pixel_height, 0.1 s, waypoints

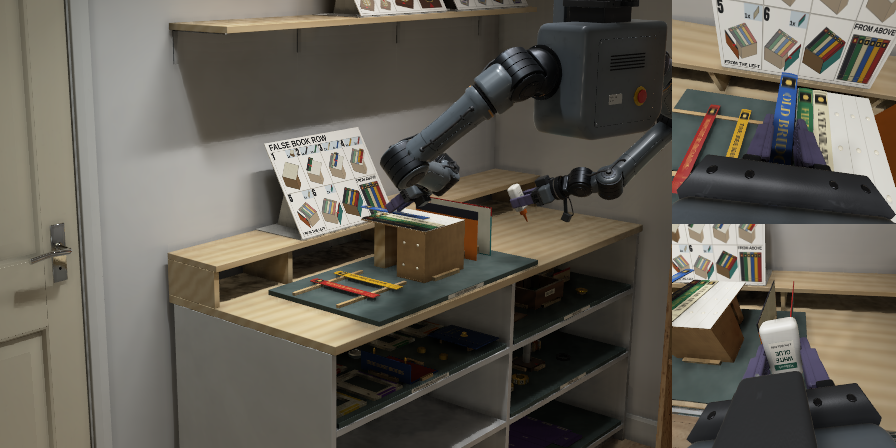R 545 703 3110, -76 37 54, 52 -16 84, 43. L 169 693 2976, -61 62 50, 66 5 75, 30. Base. Camera 911, 0 24 97, 100 0 0

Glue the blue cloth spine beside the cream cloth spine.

R518199208500500500496 L409202216504500496497 B500500500
